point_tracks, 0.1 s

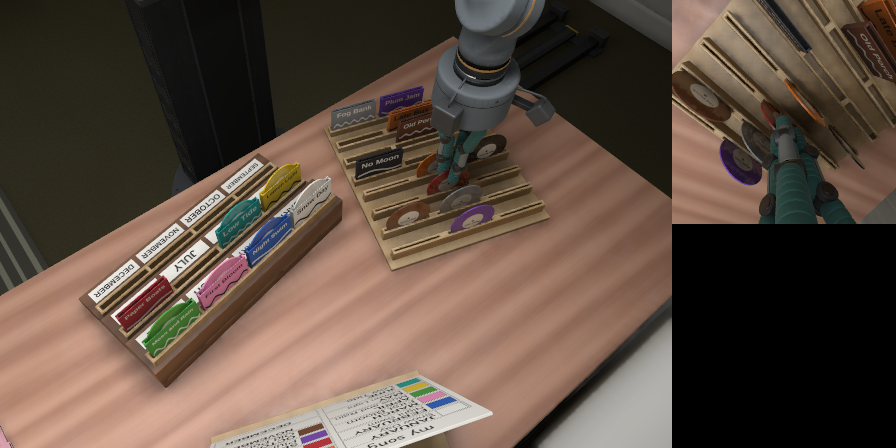R 171 -82 875, -1 54 84, -35 -79 50, 7. Base. Camera 764, 0 -54 -84
0: (465.7, 112.3, 0.774)
1: (453.7, 175.0, 0.868)
2: (445.7, 161.6, 0.882)
base: (0.000, 0.000, 0.000)

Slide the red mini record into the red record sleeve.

0: (467.1, 105.3, 0.764)
1: (454.4, 168.8, 0.860)
2: (447.2, 156.8, 0.872)
